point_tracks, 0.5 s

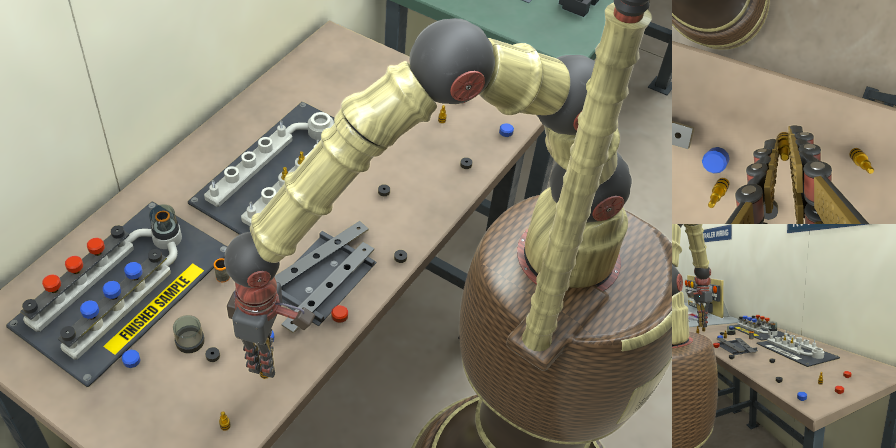R -123 235 1566, 0 66 75, -30 72 -62, 10. Base. Camera 2297, 0 -66 -76
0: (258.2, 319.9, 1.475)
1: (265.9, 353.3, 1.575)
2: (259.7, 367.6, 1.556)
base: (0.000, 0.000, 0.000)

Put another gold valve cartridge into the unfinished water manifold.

0: (258.5, 249.6, 1.530)
1: (265.1, 288.2, 1.627)
2: (261.2, 296.9, 1.615)
